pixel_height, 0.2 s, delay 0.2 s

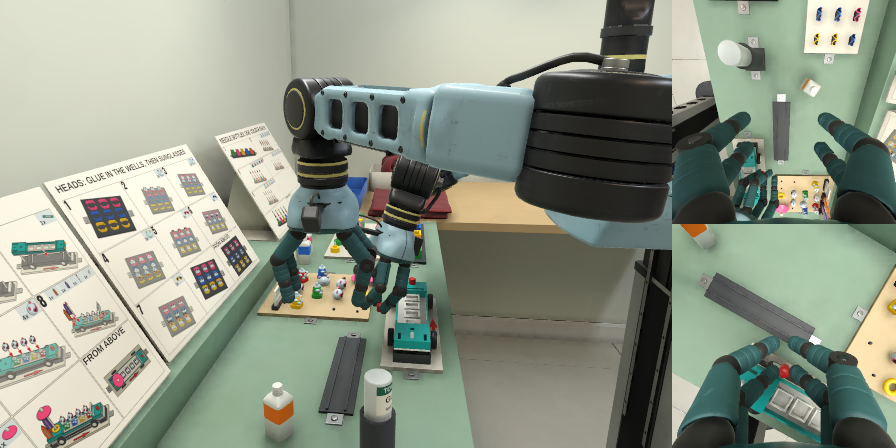R 57 354 754, -32 94 -12, -37 0 93, 7, tips 19 -12 131, 19 12 131, -19 13 132, -19 -13 132. L -17 249 565, 0 100 0, -99 0 14, 69, tips 19 43 131, 19 -43 131, -19 -43 131, -19 43 131. Base. Camera 450, 0 28 96, 100 1 0

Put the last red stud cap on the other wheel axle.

R389320086500500500499i500500500m500494498r500505498 L324288201500500500501i500500500m500500500r500500500 B500500500
